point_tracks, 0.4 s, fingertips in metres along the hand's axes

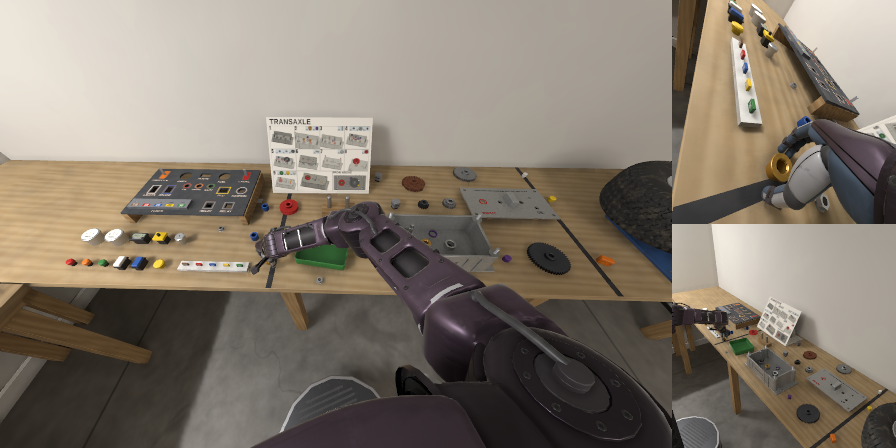R -227 120 754, 0 64 76, -69 -55 47, 44, tips 13 11 104, 20 67 105, 6 68 105, -8 34 55, -18 33 50. Base. Head -20 50. Camera 671, 0 -64 -77
0: (258.1, 237.3, 0.663)
1: (272.8, 264.6, 0.740)
2: (262.4, 252.7, 0.769)
3 thumb: (0.013, 0.011, 0.104)
4 index: (0.020, 0.067, 0.105)
5 middle: (0.006, 0.068, 0.105)
6 ring: (-0.008, 0.034, 0.055)
7 little: (-0.018, 0.033, 0.050)
base: (0.000, 0.000, 0.000)
head: (-0.349, 0.873)

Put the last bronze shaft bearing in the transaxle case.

0: (257.9, 237.2, 0.663)
1: (270.8, 262.4, 0.745)
2: (263.9, 254.5, 0.765)
3 thumb: (0.013, 0.023, 0.104)
4 index: (0.020, 0.055, 0.105)
5 middle: (0.006, 0.056, 0.105)
6 ring: (-0.008, 0.033, 0.055)
7 little: (-0.018, 0.033, 0.049)
